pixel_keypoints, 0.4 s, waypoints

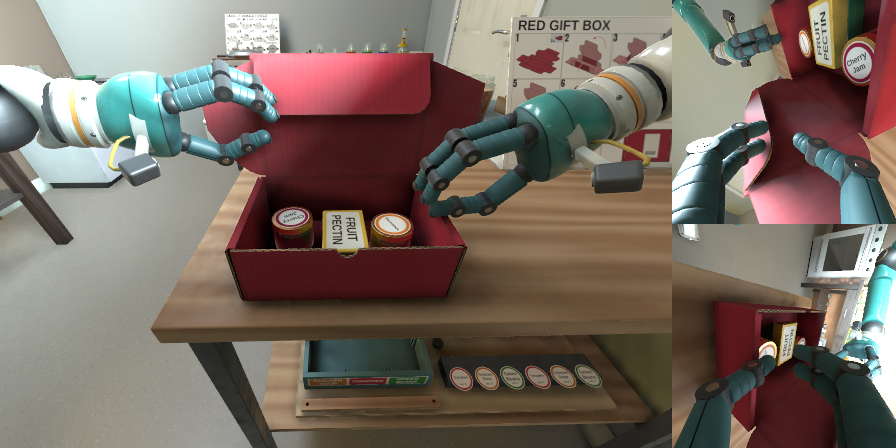R 110 -29 293, -82 46 34, -56 -53 -64, 19, tips 0 -18 145, 12 18 146, -12 18 147. L -88 -117 318, 92 -8 39, -30 50 81, 27, tips 0 18 142, 12 -25 145, -12 -27 146. Base. Head -4 37. Camera 258, 0 -80 -60

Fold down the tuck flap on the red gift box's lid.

R715378525606492542588444492t500476504i500500500m500500500 L275321445405374487409318423t500513504i500494502m500496500 B500500500
